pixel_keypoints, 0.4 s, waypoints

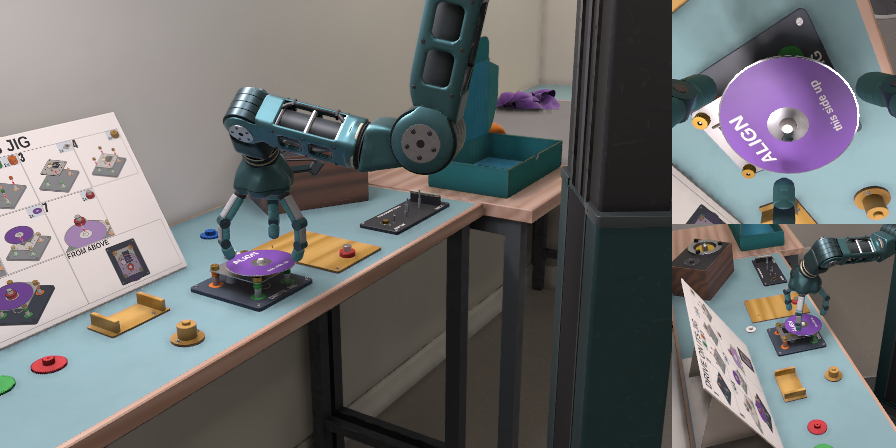R -113 33 1346, 2 93 36, -11 36 -93, 105, tips 0 -58 152, 53 31 152, -54 31 153. Base. Camera 543, -3 -95 -32

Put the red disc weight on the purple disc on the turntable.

R454411505461491503445530528t500507500i483490500m516491500 B500500500
